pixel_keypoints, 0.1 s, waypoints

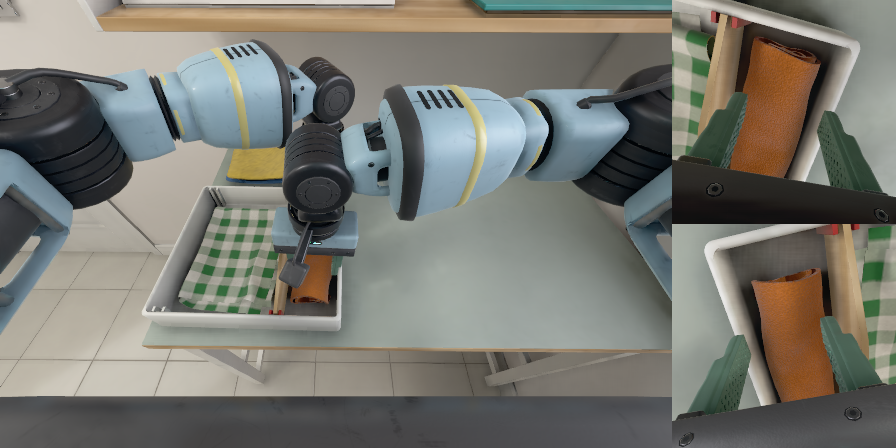R -35 71 429, -8 61 79, -100 -5 -6, 56. L -32 -71 542, -7 61 79, 100 5 5, 56. Base. Head 0 52. Camera 1277, 0 -61 -79

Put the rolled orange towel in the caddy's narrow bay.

R486480433504554450457551445 L492358449506439460468434456 B500501500
